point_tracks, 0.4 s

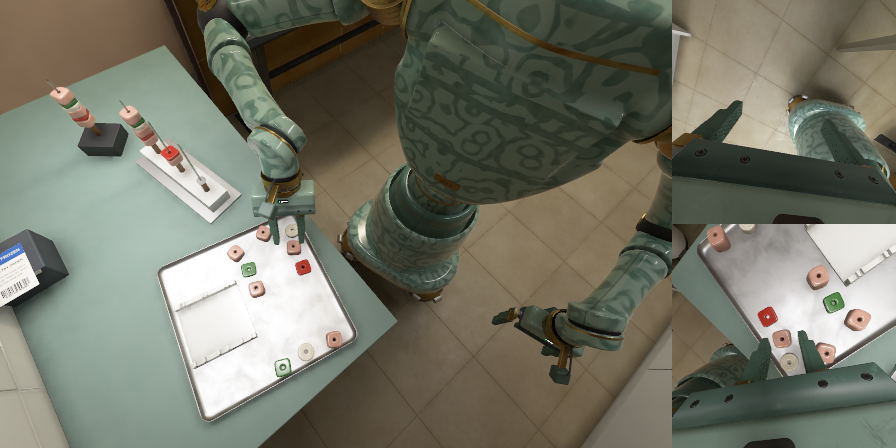R -95 26 639, -1 76 65, -100 5 -7, 38. L 423 253 719, -5 41 91, -84 -51 19, 110. Base. Camera 1413, 5 -41 -91
0: (281.9, 186.4, 0.561)
1: (302.4, 235.2, 0.641)
2: (273.4, 236.7, 0.637)
10: (556.9, 328.8, 0.610)
11: (494.1, 318.0, 0.732)
12: (548.3, 350.9, 0.707)
base: (0.000, 0.000, 0.000)

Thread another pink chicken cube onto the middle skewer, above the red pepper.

0: (285.6, 190.7, 0.560)
1: (306.3, 238.5, 0.641)
2: (277.3, 240.8, 0.636)
10: (557.0, 328.8, 0.610)
11: (494.2, 317.9, 0.731)
12: (548.3, 350.9, 0.707)
